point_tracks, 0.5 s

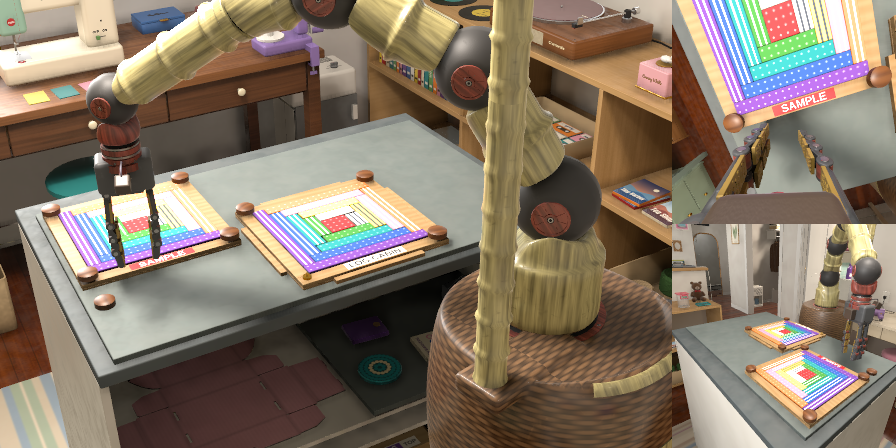R -342 43 1631, 3 87 50, 97 -14 18, 46. Base. Camera 920, -3 -87 -50
0: (126.3, 186.1, 1.571)
1: (116.8, 250.6, 1.625)
2: (155.7, 245.0, 1.637)
base: (0.000, 0.000, 0.000)

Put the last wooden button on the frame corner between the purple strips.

0: (91.0, 215.7, 1.527)
1: (82.0, 281.1, 1.581)
2: (122.3, 275.3, 1.593)
